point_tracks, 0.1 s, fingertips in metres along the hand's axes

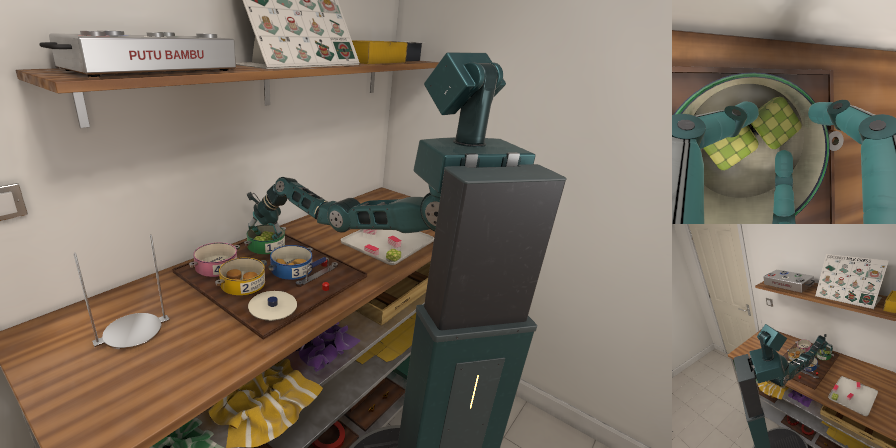R -258 22 1583, -11 58 81, 95 -18 25, 54, tips 0 -35 153, 30 18 152, -31 18 153. Base. Camera 760, 4 -91 -42
0: (266.0, 209.7, 1.486)
1: (257.0, 230.5, 1.574)
2: (276.5, 226.9, 1.593)
3 thumb: (0.000, -0.035, 0.153)
4 index: (0.030, 0.018, 0.152)
5 middle: (-0.031, 0.018, 0.153)
base: (0.000, 0.000, 0.000)

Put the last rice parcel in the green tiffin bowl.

0: (265.8, 206.6, 1.481)
1: (256.8, 227.7, 1.569)
2: (276.4, 224.1, 1.588)
4 index: (0.031, 0.018, 0.152)
5 middle: (-0.030, 0.018, 0.153)
